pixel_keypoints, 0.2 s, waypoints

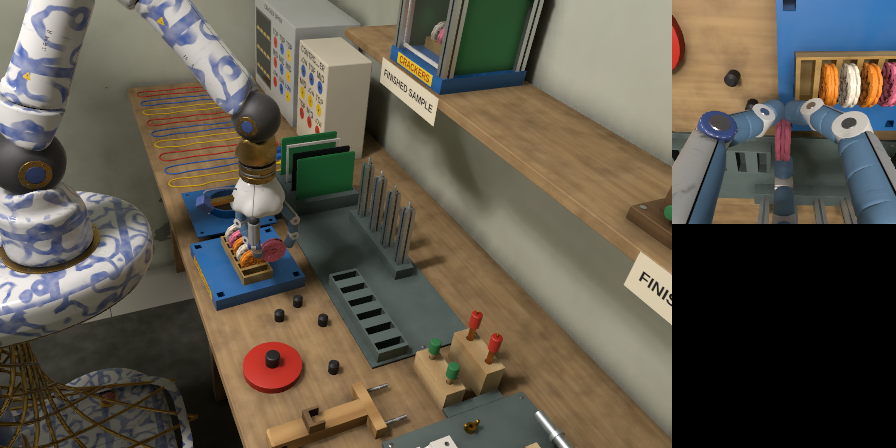R -136 42 990, -7 81 59, 6 -58 81, 32, tips 0 -8 147, 7 4 146, -49 28 148. Base. Camera 737, 7 -81 -59

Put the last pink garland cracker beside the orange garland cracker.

R406454518406547523410528510t500503499i498499499m503498500 B500500500
